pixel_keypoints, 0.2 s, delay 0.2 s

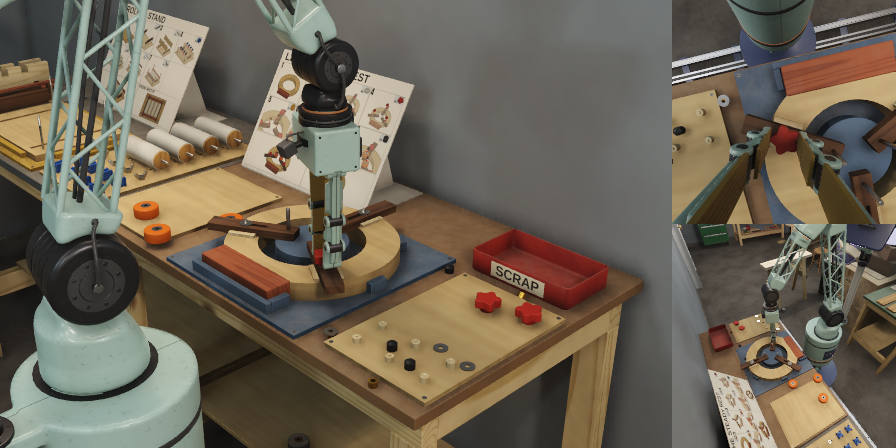R -17 43 1635, 0 91 43, -36 -40 85, 43. Camera 827, -1 -90 -43

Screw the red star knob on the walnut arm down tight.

R489442500491545501488524498
